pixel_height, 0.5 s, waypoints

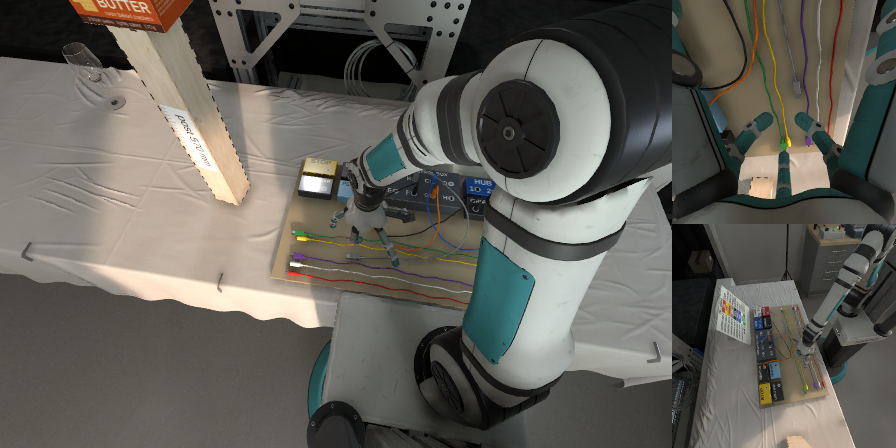R 76 722 360, 4 100 -1, -94 4 -33, 135, tips 0 -118 127, 112 -36 129, 13 18 147, -50 69 147, -21 -7 147. Base. Camera 869, 0 88 47, 100 0 0

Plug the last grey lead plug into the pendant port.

R356246094499485500501t500500500i500500500m500501501r500500500l500500500 B500500500
